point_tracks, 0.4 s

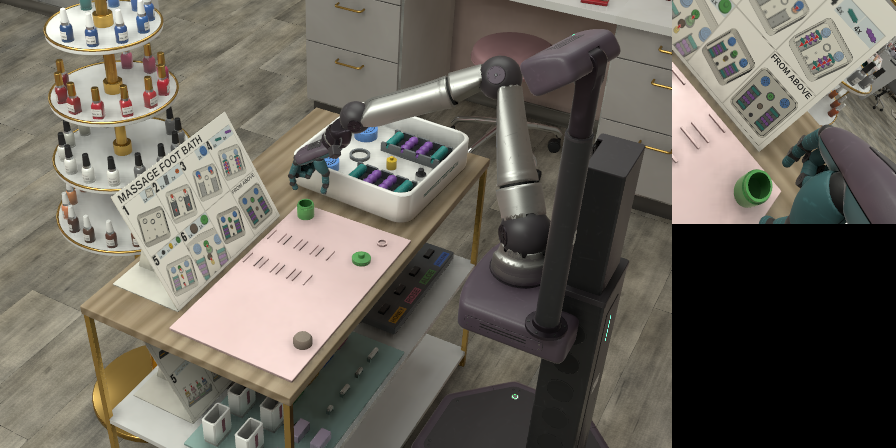R -67 -92 2433, 0 80 60, -97 -13 18, 38, tips 15 11 125, 15 83 126, 7 44 74, -10 40 66, -22 39 59. Base. Camera 1474, 0 -80 -60
0: (307.3, 145.2, 2.362)
1: (319.5, 187.6, 2.428)
2: (297.0, 184.7, 2.438)
3: (0.015, 0.011, 0.125)
4: (0.015, 0.083, 0.126)
5: (0.007, 0.044, 0.074)
6: (-0.010, 0.040, 0.066)
7: (-0.022, 0.039, 0.059)
base: (0.000, 0.000, 0.000)

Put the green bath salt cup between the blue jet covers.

0: (303.5, 154.3, 2.366)
1: (315.5, 196.3, 2.433)
2: (293.2, 193.3, 2.443)
3: (0.014, 0.010, 0.125)
4: (0.016, 0.083, 0.125)
6: (-0.010, 0.040, 0.065)
7: (-0.021, 0.039, 0.059)
